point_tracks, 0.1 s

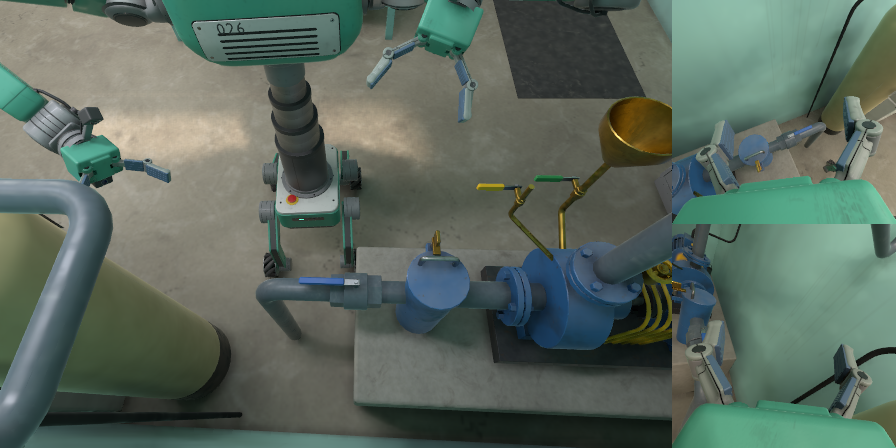R -337 -49 605, 78 58 -26, -58 49 -65, 116. L 111 -166 504, -36 93 10, -93 -36 2, 116. Base. Camera 1553, -4 -46 -89
0: (88.5, 155.4, 0.636)
1: (168.0, 177.1, 0.649)
2: (90.3, 212.9, 0.561)
10: (448.8, 17.7, 0.492)
11: (369.1, 85.5, 0.506)
12: (460.9, 120.6, 0.503)
base: (0.000, 0.000, 0.000)

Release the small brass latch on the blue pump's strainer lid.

0: (91.1, 154.8, 0.634)
1: (170.8, 176.8, 0.648)
2: (93.3, 212.5, 0.559)
10: (453.5, 18.7, 0.494)
11: (373.7, 86.0, 0.506)
12: (465.3, 121.4, 0.505)
base: (0.000, 0.001, -0.001)
